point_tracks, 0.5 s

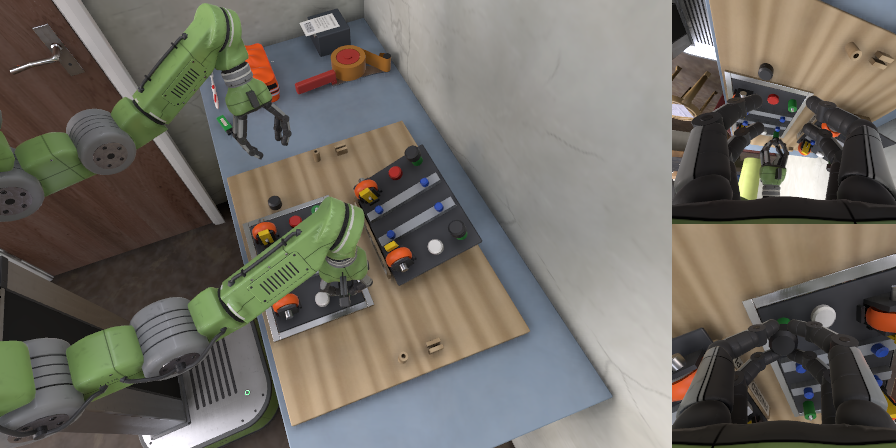R 20 126 827, 8 49 87, -99 11 3, 8, tips 19 -12 144, 18 11 144, -18 10 144, -18 -12 144. L -155 -183 893, 28 74 61, 82 -51 24, 48, tips 18 32 146, 18 -32 147, -18 -32 146, -18 32 147. Base. Camera 856, -8 -49 -87
0: (340.9, 259.2, 0.723)
1: (351.1, 281.5, 0.827)
2: (338.1, 282.9, 0.827)
3: (0.019, -0.012, 0.144)
4: (0.018, 0.011, 0.144)
5: (-0.018, 0.010, 0.144)
6: (-0.018, -0.012, 0.144)
10: (245.4, 93.9, 0.820)
11: (280.2, 136.5, 0.901)
12: (254.5, 150.2, 0.884)
13: (0.018, 0.032, 0.146)
14: (0.018, -0.032, 0.147)
15: (-0.018, -0.032, 0.146)
16: (-0.018, 0.032, 0.147)
base: (0.000, 0.000, 0.000)

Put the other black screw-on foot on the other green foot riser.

0: (341.3, 259.6, 0.723)
1: (349.6, 282.0, 0.827)
2: (340.2, 283.0, 0.827)
3: (0.018, 0.002, 0.137)
4: (0.019, -0.013, 0.131)
5: (-0.017, -0.013, 0.132)
6: (-0.017, 0.013, 0.131)
10: (256.7, 142.8, 0.879)
11: (281.9, 188.5, 0.940)
12: (254.0, 192.3, 0.941)
